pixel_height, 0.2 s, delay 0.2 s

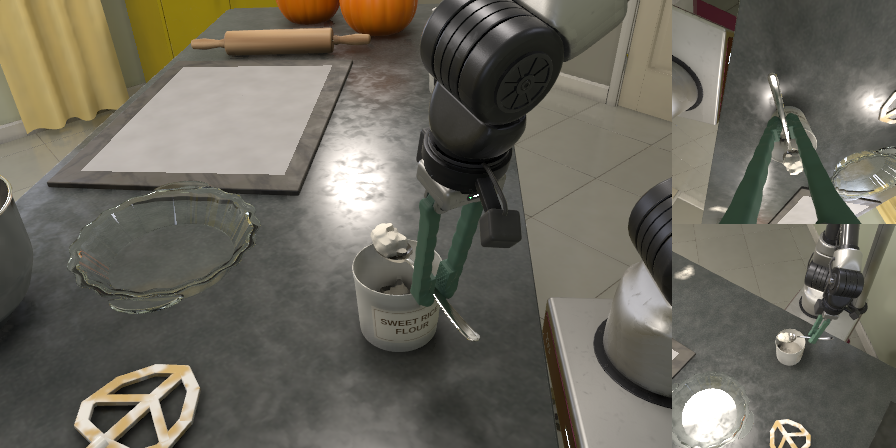R 72 401 461, -9 97 21, -91 0 -42, 7. Camera 520, -4 57 82, 100 7 0

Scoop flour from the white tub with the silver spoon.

R430282121501500500493
